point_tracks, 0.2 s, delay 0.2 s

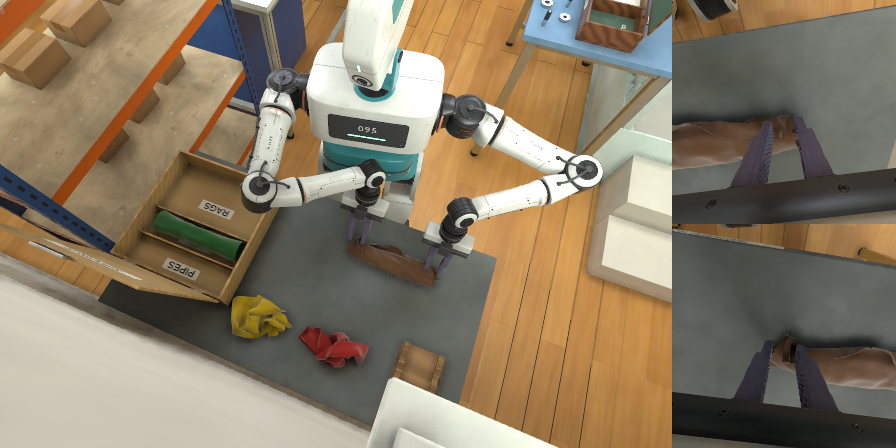R 66 41 1237, -11 67 73, 92 34 -17, 30. L 294 129 1194, -8 61 79, 92 35 -17, 30. Base. Camera 1983, -2 -41 -91
0: (362.4, 209.1, 1.150)
1: (348.7, 233.2, 1.242)
2: (363.7, 238.8, 1.233)
10: (444.3, 243.0, 1.100)
11: (440.3, 268.8, 1.190)
12: (424.5, 262.8, 1.198)
base: (0.000, 0.000, 0.000)

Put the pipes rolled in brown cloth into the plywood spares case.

0: (360.5, 207.2, 1.137)
1: (347.4, 230.0, 1.233)
2: (362.5, 235.7, 1.225)
10: (448.1, 241.3, 1.087)
11: (444.0, 266.4, 1.180)
12: (428.0, 260.4, 1.188)
